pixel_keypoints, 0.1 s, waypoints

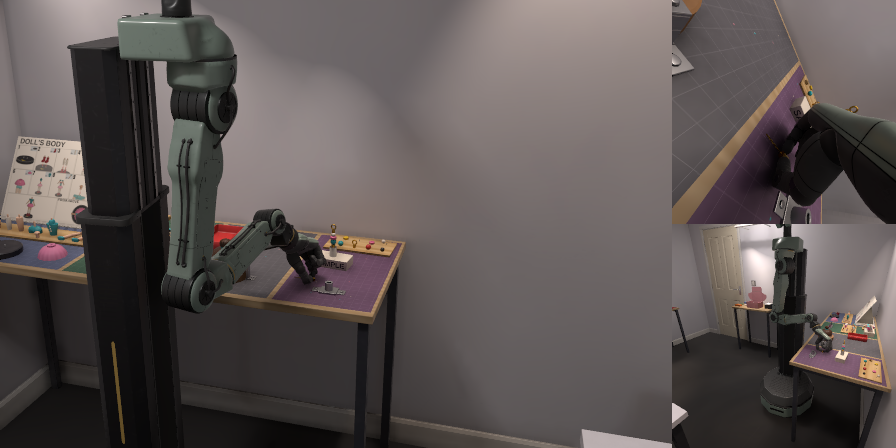R -64 163 1973, 42 88 21, 25 -34 91, 0, tips 22 42 128, 25 68 130, 8 52 84, -13 48 75. Base. Camera 1637, 2 -94 -35

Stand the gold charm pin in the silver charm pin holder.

R459530500476586500478582500t501504498i501496499m500500495r500501496 B500500499
